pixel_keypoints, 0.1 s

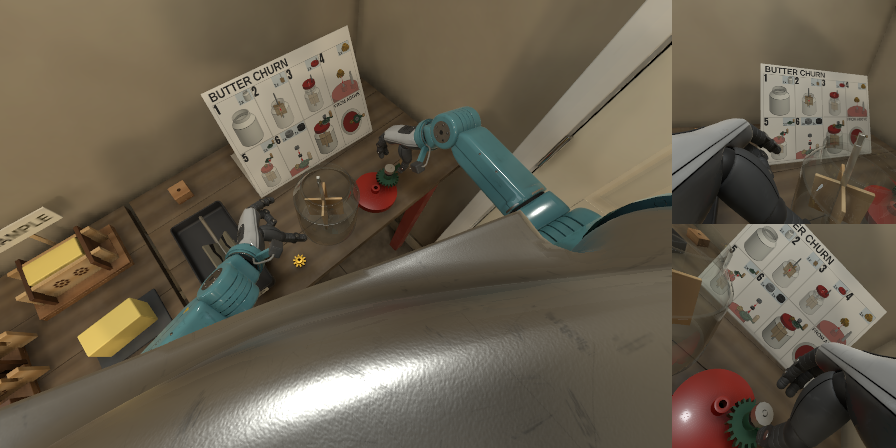R 147 -165 750, 0 42 91, -64 -70 32, 48, tips 15 15 125, 21 79 126, 4 79 126. L -109 -12 619, 58 -17 80, 64 69 -32, 71, tips 15 11 123, 15 -105 124, 6 -43 74. Base. Camera 735, 0 -42 -91

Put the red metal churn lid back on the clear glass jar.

R563365529564425524544398527t500500500i500500500m500500500 L416522578469524572443483569t500501500i500499500m501500500 B500500500
